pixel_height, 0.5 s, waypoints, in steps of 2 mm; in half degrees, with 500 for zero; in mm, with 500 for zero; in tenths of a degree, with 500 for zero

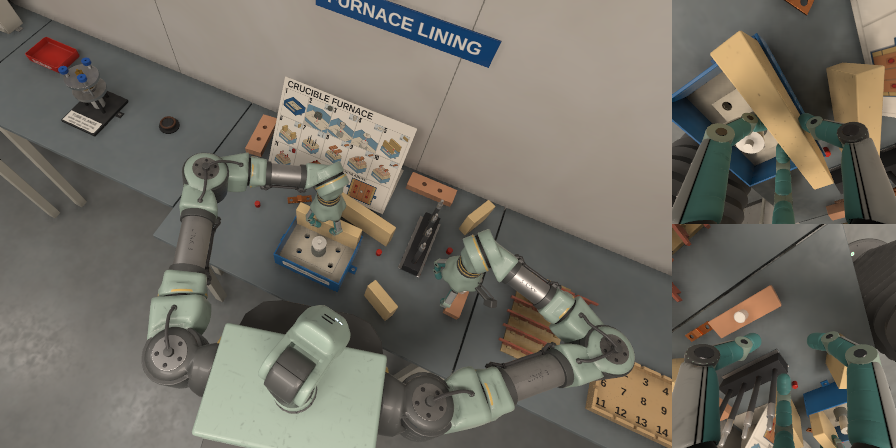R 350 1013 334, 0 100 -1, -100 0 -8, 60, tips 0 -38 147, 33 19 147, -33 19 146. L 35 1063 538, 2 100 1, 42 -2 91, 35, tips 0 27 147, 21 -13 147, -21 -13 147. Base. Camera 1953, 5 89 45, 100 -6 0

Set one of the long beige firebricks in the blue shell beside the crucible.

R448287470500500500501t500500500i500500500m500500500 L326222443500500500487t500499500i500501500m501501500 B500500500
